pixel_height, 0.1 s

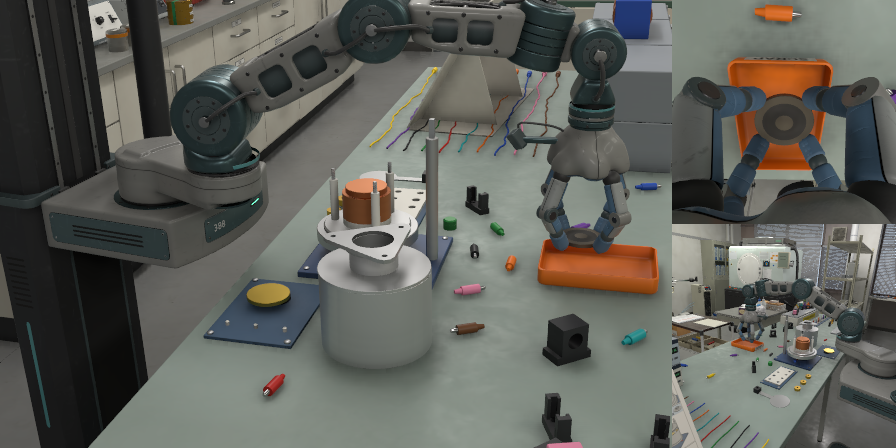R 327 507 1147, -1 100 1, 87 0 49, 55, tips 0 -37 157, 37 0 157, 0 37 157, -36 0 157. Base. Camera 567, -2 39 92, 100 4 0

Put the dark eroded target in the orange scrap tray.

R581233059500500499485t500510497i482499494m502484495r515499495 B500500500
